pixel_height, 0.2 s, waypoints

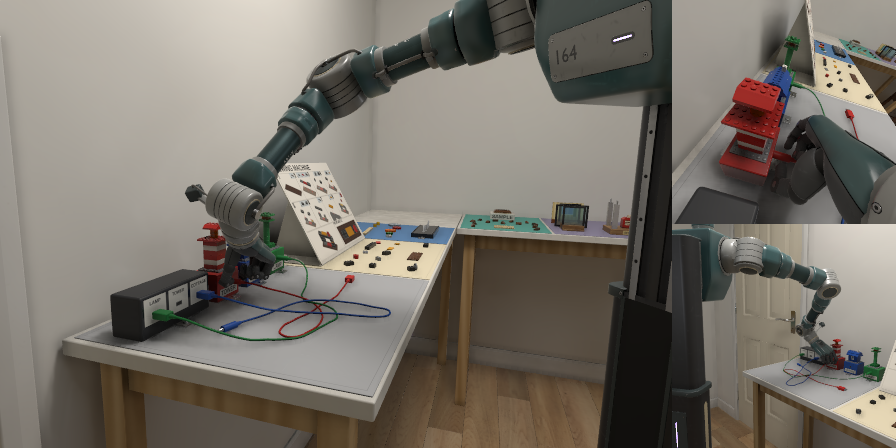R -197 252 831, -33 93 16, 43 0 90, 12, tips 17 28 107, 17 66 108, 6 43 74, -10 40 66, -22 40 59. Base. Camera 281, 0 15 99, 100 -1 0

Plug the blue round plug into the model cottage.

R238271059499482497501t500499500i500500500m500500500r500500500l500500500 B500500500
